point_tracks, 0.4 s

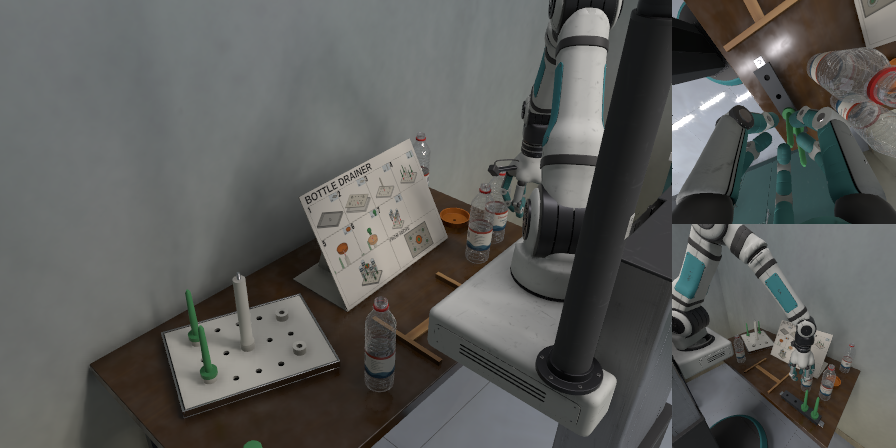R 459 -39 1512, 2 84 54, 63 -42 65, 32, tips 0 -24 147, 23 -7 147, 14 20 146, -14 20 147, -23 -7 147. Base. Camera 997, -2 -84 -54
0: (531.0, 162.9, 1.448)
1: (518.8, 211.4, 1.495)
2: (528.0, 202.7, 1.529)
3: (0.000, -0.024, 0.147)
4: (0.023, -0.007, 0.147)
5: (0.014, 0.020, 0.146)
6: (-0.014, 0.020, 0.147)
7: (-0.023, -0.007, 0.147)
base: (0.000, 0.000, 0.000)

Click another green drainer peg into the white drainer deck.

0: (548.4, 159.9, 1.475)
1: (535.1, 207.3, 1.524)
2: (545.4, 199.2, 1.556)
3: (0.000, -0.023, 0.147)
4: (0.022, -0.007, 0.146)
5: (0.014, 0.019, 0.146)
6: (-0.014, 0.020, 0.146)
